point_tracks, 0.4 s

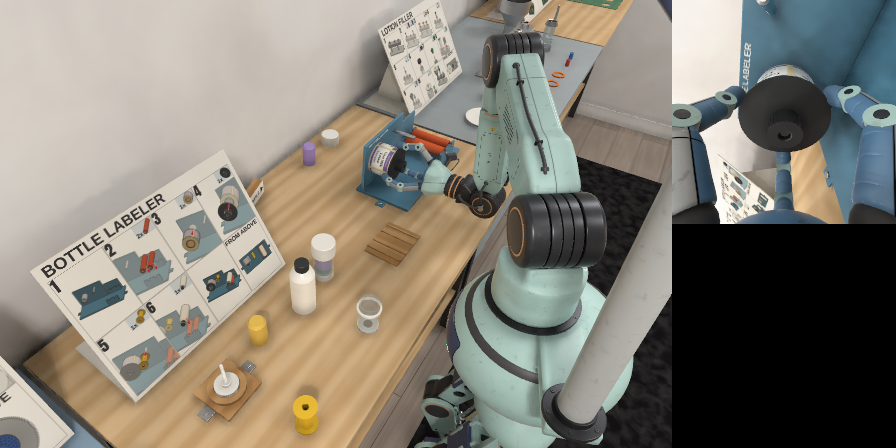R 161 -159 1271, -83 -39 40, -17 86 49, 85, tips 0 -51 147, 44 25 147, -44 25 147. Base. Camera 844, 1 -73 -69
0: (437.1, 179.3, 1.223)
1: (400.4, 144.6, 1.245)
2: (391.2, 181.0, 1.296)
3: (0.000, -0.051, 0.147)
4: (0.044, 0.025, 0.147)
5: (-0.044, 0.025, 0.147)
base: (0.000, 0.000, 0.000)

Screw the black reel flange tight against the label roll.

0: (439.1, 180.0, 1.220)
1: (401.5, 143.3, 1.232)
2: (393.9, 183.6, 1.304)
3: (0.000, -0.058, 0.147)
4: (0.052, 0.029, 0.147)
5: (-0.051, 0.030, 0.147)
